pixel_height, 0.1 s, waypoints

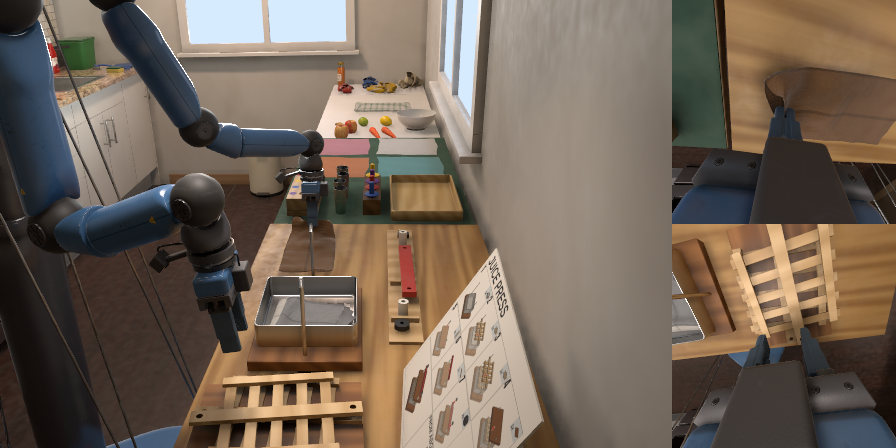R -170 516 781, 14 99 0, -3 0 -100, 46. L -83 668 1572, -1 99 -11, -5 -11 -99, 3. Base. Camera 709, -1 40 92, 100 3 0

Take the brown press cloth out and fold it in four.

R233333192500499500499 L312219048501500500497 B500500500
